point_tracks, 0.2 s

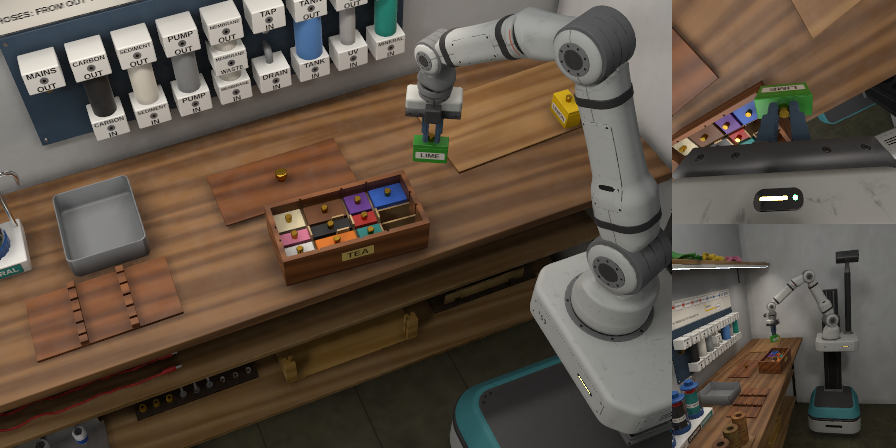R 200 -184 1767, 4 63 78, 99 8 -11, 14. Base. Camera 1463, -3 -62 -78
0: (433.7, 92.0, 1.674)
1: (422.5, 134.3, 1.769)
2: (438.6, 135.4, 1.766)
base: (0.000, 0.000, 0.000)

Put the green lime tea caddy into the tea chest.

0: (415.6, 109.9, 1.644)
1: (406.6, 153.2, 1.737)
2: (419.4, 152.1, 1.738)
